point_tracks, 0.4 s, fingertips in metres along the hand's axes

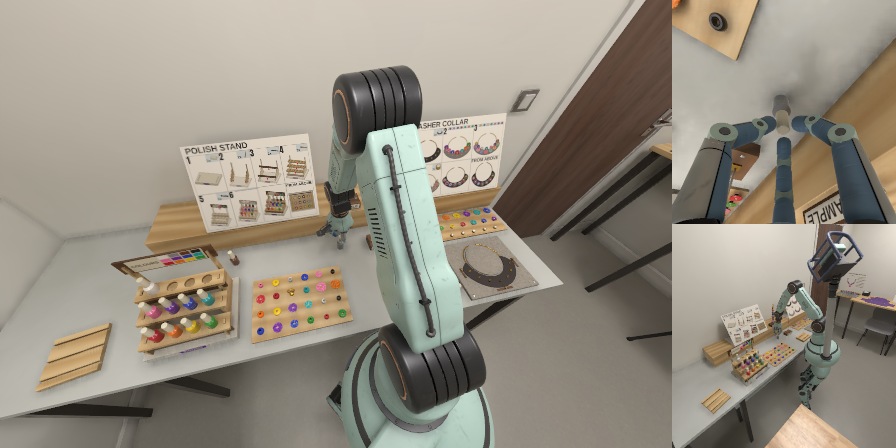R 17 43 863, 3 56 83, -24 -80 55, 21, tips 0 -19 146, 16 9 146, -16 9 146. Base. Head -43 49. Camera 1557, 0 -66 -75
0: (338.9, 215.8, 0.763)
1: (340.8, 238.6, 0.851)
2: (338.1, 229.7, 0.874)
3 thumb: (0.000, -0.019, 0.146)
4 index: (0.016, 0.009, 0.146)
5 middle: (-0.016, 0.009, 0.146)
base: (0.000, 0.000, 0.000)
head: (-0.751, 0.851)

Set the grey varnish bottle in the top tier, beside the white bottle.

0: (338.6, 218.5, 0.773)
1: (340.4, 240.4, 0.862)
2: (337.9, 232.2, 0.883)
head: (-0.749, 0.851)
